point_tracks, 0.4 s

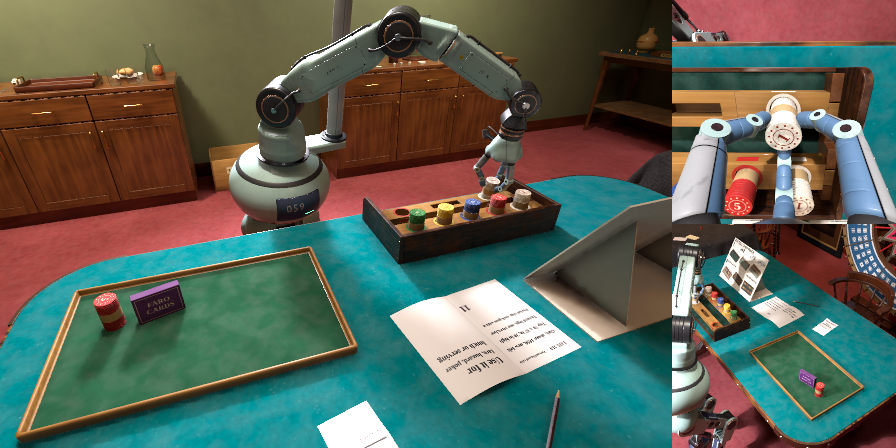R 455 -117 1108, -5 77 64, 98 16 -13, 32, tips 0 -25 146, 20 12 146, -20 12 146. Base. Camera 558, -2 -86 -51
0: (505.0, 145.5, 1.032)
1: (482.2, 181.3, 1.111)
2: (500.7, 184.0, 1.105)
3: (0.000, -0.025, 0.146)
4: (0.020, 0.012, 0.146)
5: (-0.020, 0.012, 0.146)
base: (0.000, 0.000, 0.000)

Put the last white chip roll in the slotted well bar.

0: (499.9, 145.3, 1.050)
1: (482.8, 183.3, 1.120)
2: (496.2, 184.6, 1.114)
3: (0.000, -0.002, 0.134)
4: (-0.009, -0.004, 0.128)
5: (0.008, -0.004, 0.129)
